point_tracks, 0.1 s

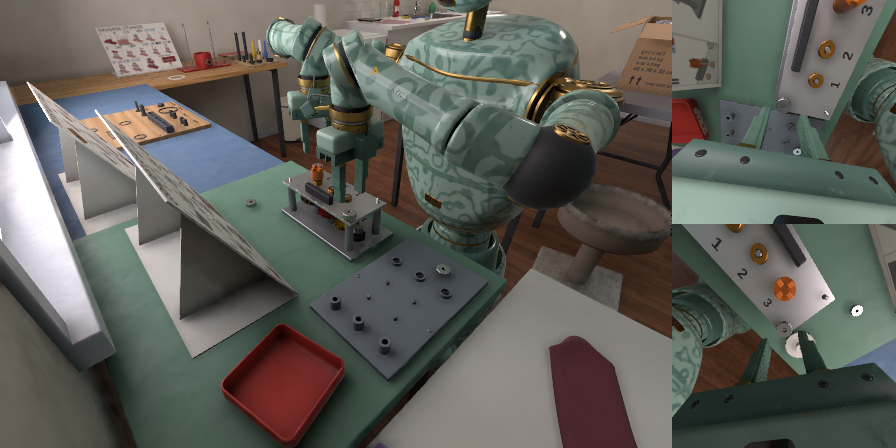R -43 -177 766, 0 81 58, -96 16 -22, 39. L 27 -61 606, 1 81 59, 75 -40 53, 39. Base. Camera 461, -1 -80 -59
0: (314.1, 91.3, 0.696)
1: (328.5, 144.3, 0.773)
2: (303.5, 147.2, 0.760)
10: (351.0, 124.4, 0.535)
11: (361.1, 183.9, 0.621)
12: (337.6, 195.0, 0.590)
base: (0.000, 0.000, 0.000)

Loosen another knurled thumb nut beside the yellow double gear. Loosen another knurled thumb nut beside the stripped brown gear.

0: (314.0, 92.9, 0.698)
1: (328.5, 145.8, 0.774)
2: (303.4, 148.5, 0.762)
10: (350.8, 126.1, 0.536)
11: (361.5, 185.5, 0.622)
12: (336.8, 196.0, 0.593)
